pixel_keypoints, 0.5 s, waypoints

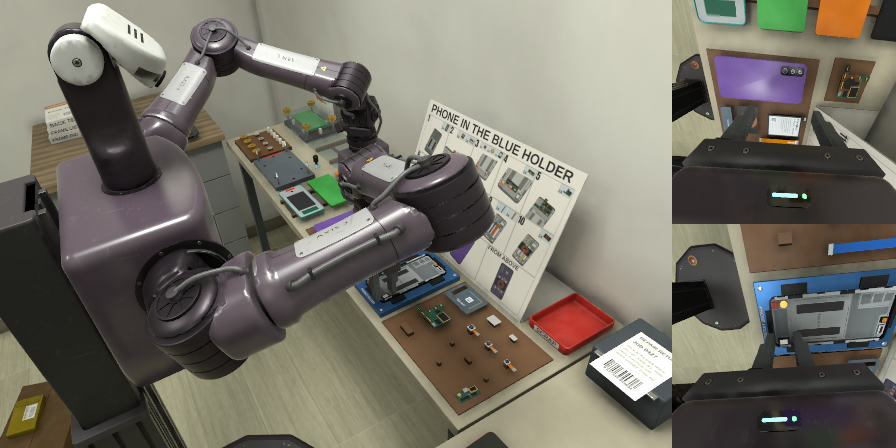R 97 133 979, 12 80 58, 88 -35 31, 26. L 74 -75 1162, 11 81 58, 89 -35 31, 81. Base. Camera 723, -11 -80 -58

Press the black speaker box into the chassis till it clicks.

R543525499538601500555588498 L526385500 B500500500
